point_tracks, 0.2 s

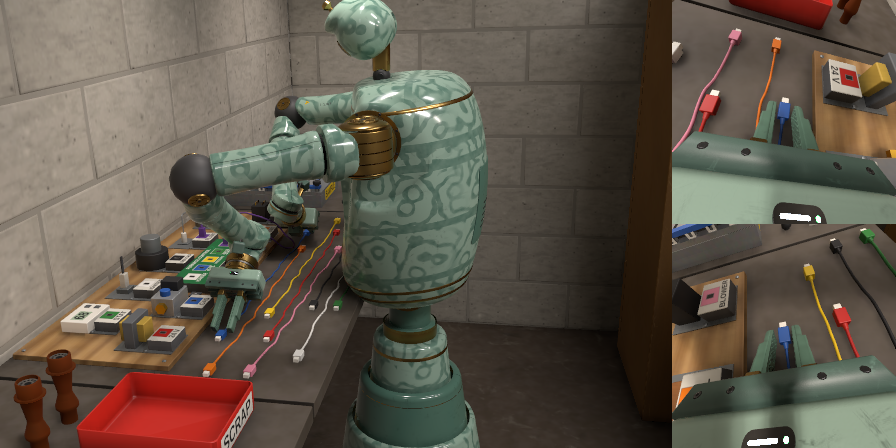R -83 13 1992, 21 29 93, 97 3 -23, 23. L -223 200 1425, -18 80 -57, -97 -5 23, 23. Base. Camera 641, -4 -95 -31
0: (293.6, 214.7, 1.880)
1: (297.5, 227.6, 1.997)
2: (312.4, 228.1, 1.987)
10: (237.8, 273.1, 1.494)
11: (212.4, 323.0, 1.430)
12: (232.5, 324.7, 1.420)
base: (0.000, 0.000, 0.000)

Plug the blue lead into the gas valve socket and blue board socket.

0: (293.9, 217.0, 1.885)
1: (297.7, 229.7, 2.002)
2: (312.6, 230.2, 1.992)
10: (237.4, 277.0, 1.493)
11: (211.8, 327.1, 1.429)
12: (232.0, 328.9, 1.419)
